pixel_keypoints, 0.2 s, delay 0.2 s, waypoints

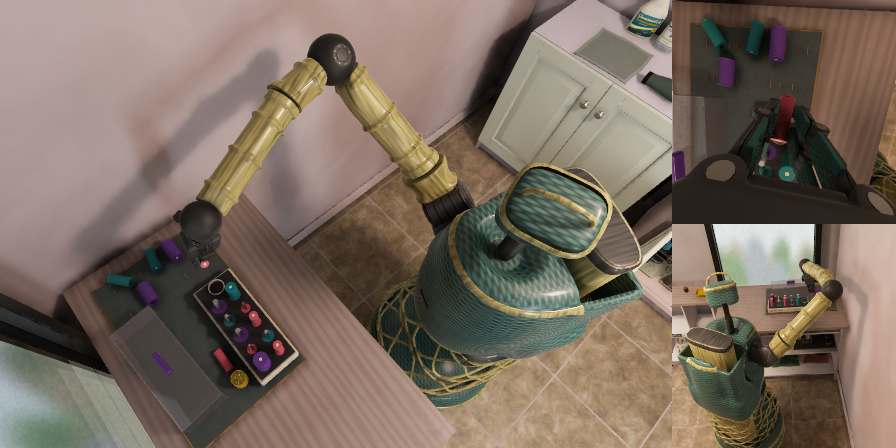R -354 80 1117, -28 38 88, 83 -36 42, 22. Base. Camera 1212, 3 -47 -88

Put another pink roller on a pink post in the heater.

R372530474368572468381566464 B500500500
